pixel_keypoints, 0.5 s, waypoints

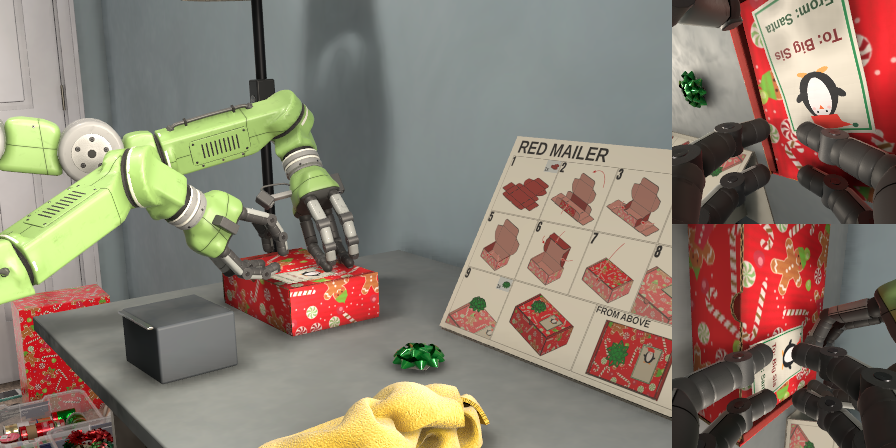R -99 47 1366, 66 43 62, 40 -90 20, 12, tips 18 -15 147, 18 13 146, -18 13 146, -18 -14 147. L 4 51 1401, 35 87 -34, -18 42 89, 17, tips 17 16 145, 18 -18 147, -18 -17 147, -18 18 147. Base. Camera 1169, -5 -98 -19

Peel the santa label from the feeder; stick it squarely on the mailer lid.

R373493505427564504438526506t500496500i500506500m500505501r500494500 L475460502498574511506550493t500528505m500500500r500500500 B500500500
